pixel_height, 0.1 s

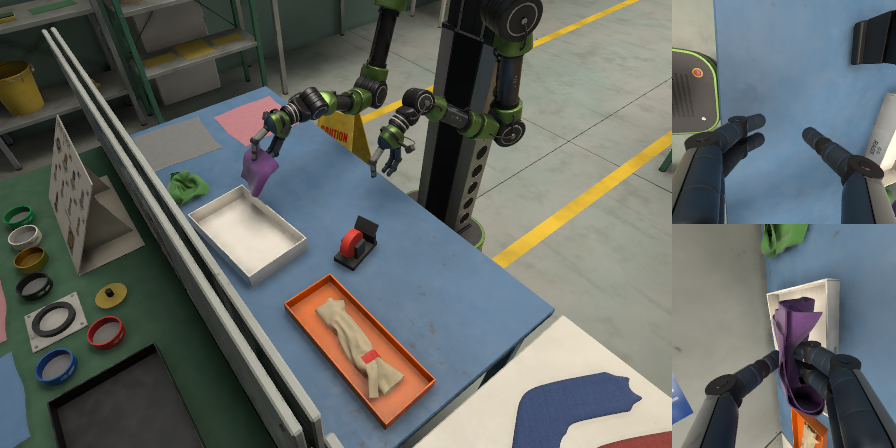R -256 755 1009, -58 66 -48, 50 76 42, 1, tips 0 -9 144, 12 10 146, -12 9 147. L 114 840 1034, -24 95 -19, -74 -31 -59, 40, tips 0 29 146, 12 -28 147, -12 -28 147. Base. Camera 944, -2 72 69, 100 3 0

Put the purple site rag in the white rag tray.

R247160188502499498499t500513494i500490496m500487495 L380170104500500500501t500500500i500500500m500500500 B500500500
